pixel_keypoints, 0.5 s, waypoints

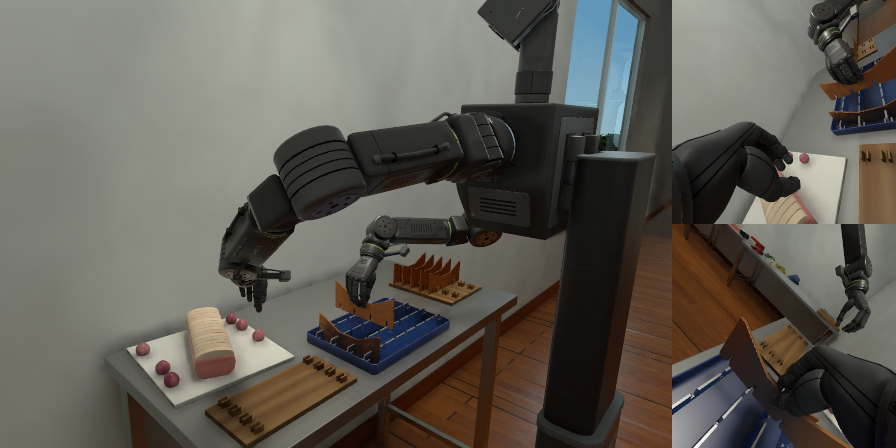R 71 201 1141, -3 99 14, -56 9 -82, 0, tips 12 33 105, 17 46 106, 3 44 106, -10 41 103, -23 41 92. L -161 166 945, -2 88 47, 3 47 -88, 16, tips 13 -25 105, 18 -54 105, 4 -54 105, -11 -54 102, -24 -55 92. Base. Camera 572, 2 -97 -23

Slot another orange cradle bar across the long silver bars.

R525564496525630497521634496t500512496i500492497m500498499r500498499l500500500 L421544500422625497425606503t500501500i500501501m500500500r500500500l500500500 B500500500
